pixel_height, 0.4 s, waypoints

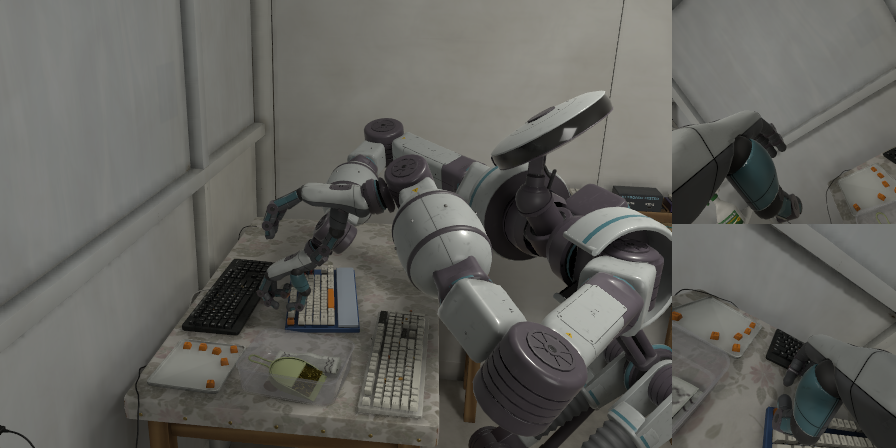R -127 809 1574, -6 100 -2, -96 -5 28, 6, tips 25 38 133, 27 76 135, 9 54 87. L -73 488 1234, -52 85 5, 85 52 -9, 77, tips 21 -9 153, 30 -107 154, 6 -107 154. Base. Camera 873, 0 34 94, 100 -1 0

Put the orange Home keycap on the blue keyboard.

R261308088493557510507t500495501i499506501m500500505 L294241384500500500501t500500500i500500500m500500500 B500500500
